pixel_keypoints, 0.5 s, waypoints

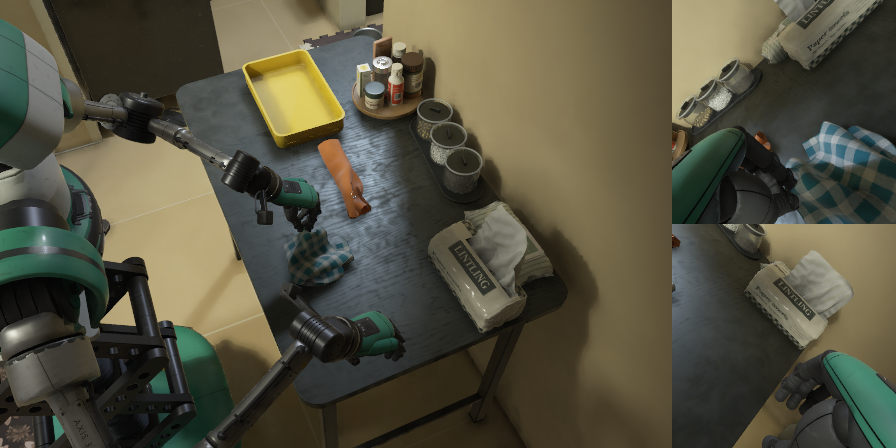R 54 220 1095, 3 62 78, 80 -48 35, 35, tips 15 22 124, 21 71 126, 4 71 125, -12 71 121, -28 74 109. L -68 4 1337, 3 61 79, -95 26 -16, 0, tips 14 -40 125, 22 -53 126, 4 -52 126, -13 -47 121, -28 -49 109. Base. Camera 1127, -2 -61 -79

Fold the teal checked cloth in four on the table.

R530636500519700501541676499t500500500m500501501l501500500 L462434477465492480474488479t502482494i499511496m500505497r500500500l500500500 B500500500
